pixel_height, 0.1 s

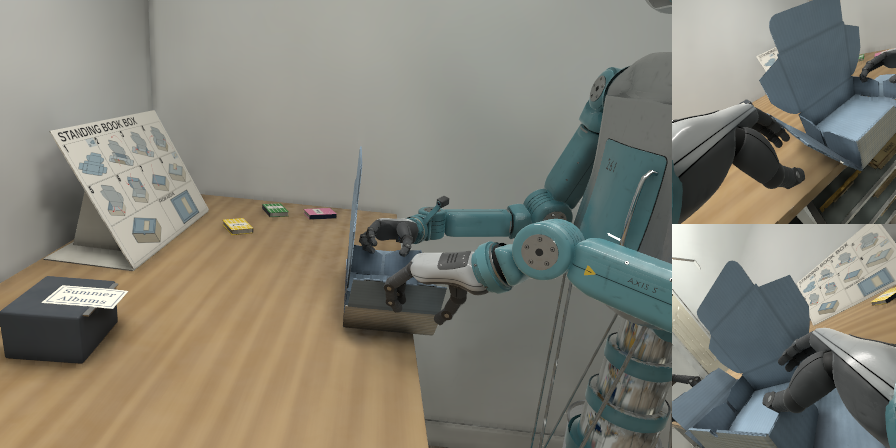R 139 366 959, -11 16 -98, -99 -13 9, 47, tips 15 15 125, 21 78 125, 4 78 126. L 155 343 659, -10 92 38, 93 22 -28, 47, tips 15 -16 125, 21 -77 125, 4 -78 126. Base. Camera 439, 3 32 95, 100 -8 0

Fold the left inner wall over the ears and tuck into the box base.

R387252061500500499506t487495498i501501500m497503500 L417290111491516507501t500500500m500500500
